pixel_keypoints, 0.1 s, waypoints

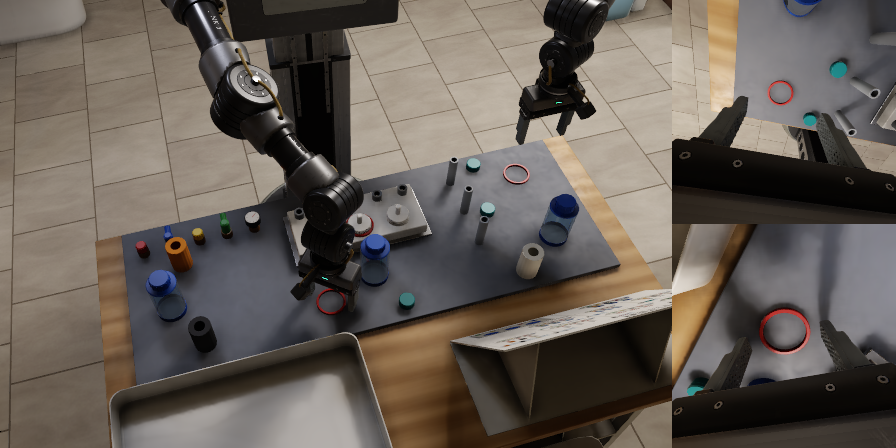R -9 145 1340, 2 59 81, -91 -32 26, 80. L 421 -187 1380, 3 59 80, -96 23 -14, 80. Base. Camera 1200, -3 -59 -81

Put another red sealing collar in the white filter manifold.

R494563506517624506472598506 L716298500680370501725355501 B501500501
